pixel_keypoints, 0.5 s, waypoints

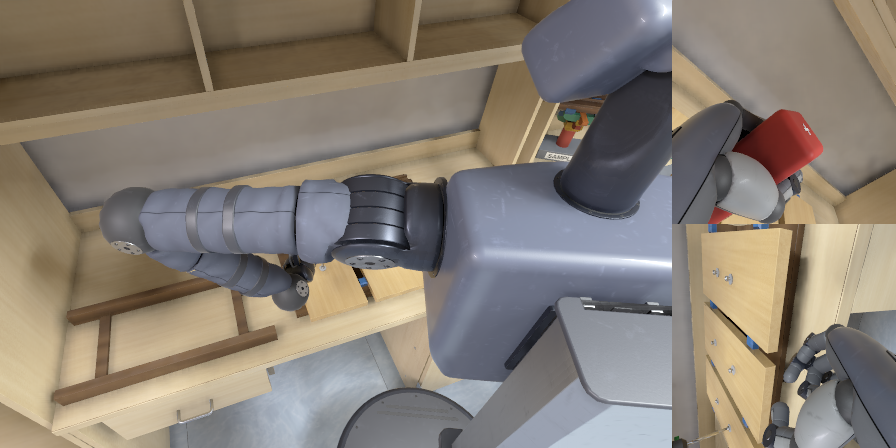R 270 177 896, -91 -38 19, 22 -4 98, 10, tips 18 29 106, 18 65 108, 6 43 74, -10 40 66, -22 39 59. L -4 -24 875, 77 -45 45, 63 57 -52, 0, tips 21 -41 119, 22 -58 123, 4 -54 121, -12 -56 120, -27 -72 109. Base. Camera 1624, 1 -69 -72

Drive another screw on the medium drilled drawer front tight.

R663643501614612505613608497t500500500i500500500m500500500r500500500l501500500 L454523506501491503493481507t499477488i498515495m500500500r500501500l500501500 B500500500
